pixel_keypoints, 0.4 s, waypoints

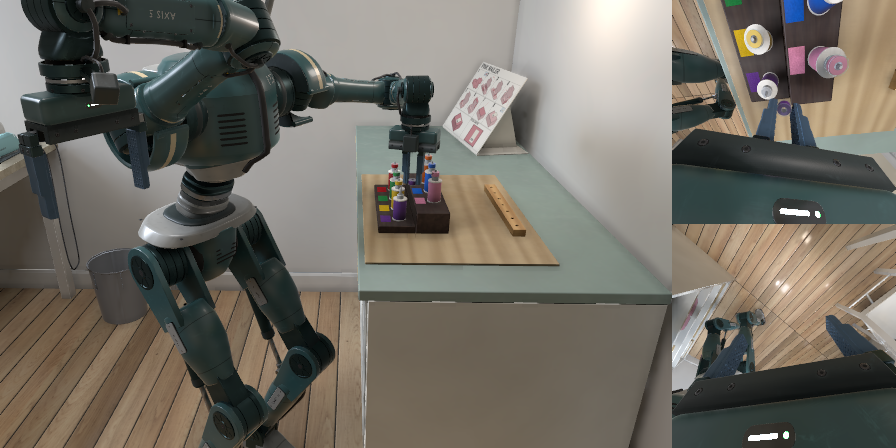R -283 -38 661, 0 92 40, -59 33 -74, 110. L 182 -108 1320, 1 92 40, 93 14 -34, 19. Base. Camera 568, 0 -92 -40

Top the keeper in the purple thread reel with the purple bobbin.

R244299500 L565355509570429509557427507 B500500500
